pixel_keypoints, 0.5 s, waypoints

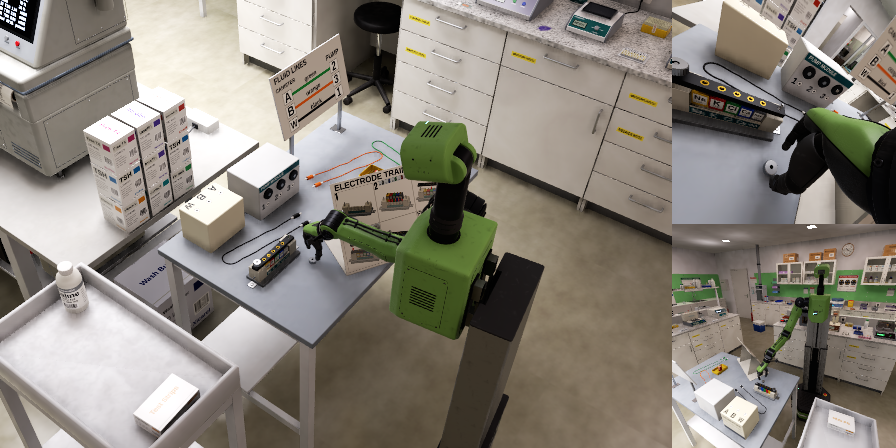R -74 86 2330, -2 73 68, -50 -60 63, 27, tips 14 17 125, 15 76 125, 6 43 74, -10 40 66. Base. Camera 2586, 3 -73 -68

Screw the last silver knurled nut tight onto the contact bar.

R476508509479553510473543507t501503500i500498500m500500501r500499500 B500500500
